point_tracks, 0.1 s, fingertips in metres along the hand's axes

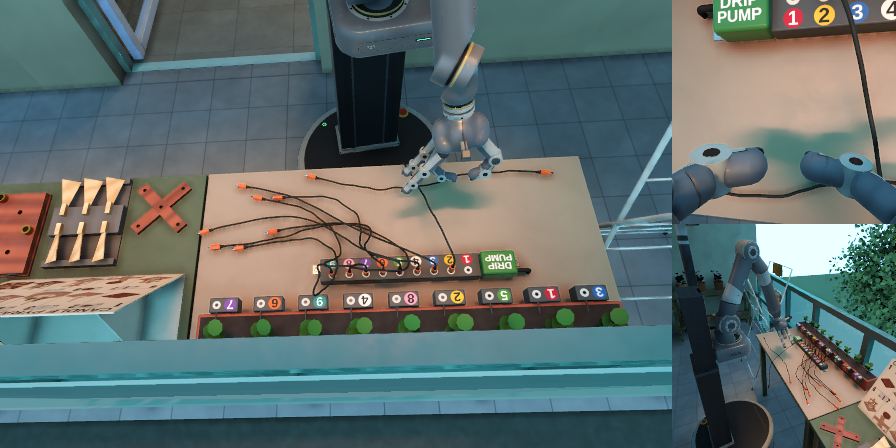R 286 -103 985, 24 67 70, -96 8 26, 22, tips 0 -24 158, 30 125 157, 0 22 160, -30 125 157. Base. Camera 1009, -7 -41 -91
0: (459.4, 134.0, 0.902)
1: (471.6, 176.2, 0.980)
2: (452.1, 178.3, 0.991)
3 thumb: (0.000, -0.024, 0.158)
4 index: (0.030, 0.125, 0.157)
5 middle: (0.000, 0.022, 0.160)
6 ring: (-0.030, 0.125, 0.157)
base: (0.000, 0.000, 0.000)

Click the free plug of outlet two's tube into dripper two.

0: (444.6, 133.6, 0.911)
1: (454.9, 171.2, 1.002)
2: (436.2, 174.0, 1.009)
5 middle: (0.000, 0.022, 0.161)
6 ring: (-0.030, 0.124, 0.157)
